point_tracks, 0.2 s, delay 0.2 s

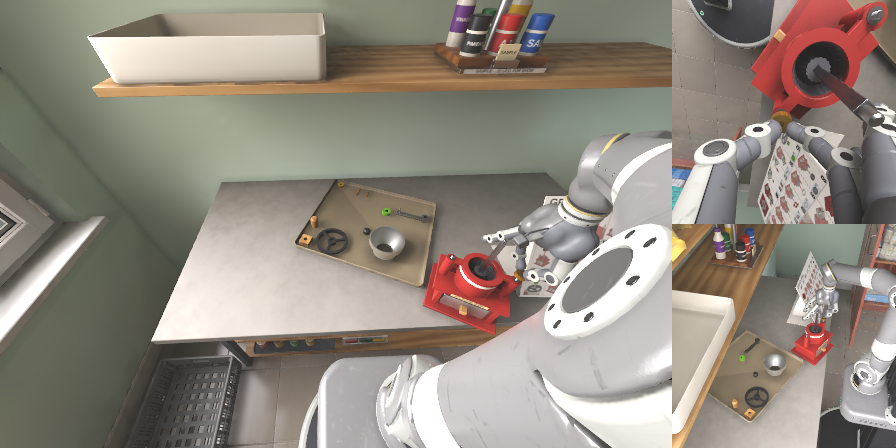R 436 99 550, 9 66 75, -20 -72 66, 4, tips 0 -15 176, 30 101 174, 0 12 179, -30 95 176. Base. Camera 1504, 0 -68 -73
0: (557.5, 233.5, 0.461)
1: (530.1, 271.0, 0.542)
2: (522.5, 262.2, 0.558)
3: (0.000, -0.015, 0.176)
4: (0.030, 0.101, 0.174)
5: (0.000, 0.012, 0.179)
6: (-0.030, 0.095, 0.176)
base: (0.000, 0.000, 0.000)

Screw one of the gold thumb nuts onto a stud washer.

0: (554.5, 236.5, 0.467)
1: (527.3, 272.3, 0.550)
2: (521.1, 265.0, 0.563)
3: (0.000, 0.009, 0.164)
4: (0.030, 0.108, 0.170)
5: (0.000, -0.023, 0.159)
6: (-0.030, 0.095, 0.175)
